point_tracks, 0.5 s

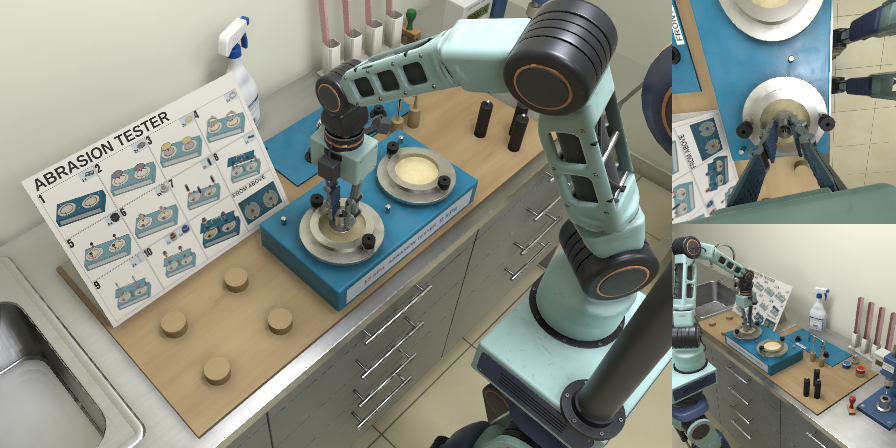R 12 -19 1144, -1 65 76, 81 45 -38, 23. Base. Camera 1002, 1 -65 -76
0: (342.5, 164.8, 1.052)
1: (331.8, 207.1, 1.152)
2: (351.2, 217.7, 1.136)
base: (0.000, 0.000, 0.000)

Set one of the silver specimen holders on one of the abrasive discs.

0: (342.6, 165.9, 1.054)
1: (327.6, 205.7, 1.157)
2: (355.6, 221.0, 1.134)
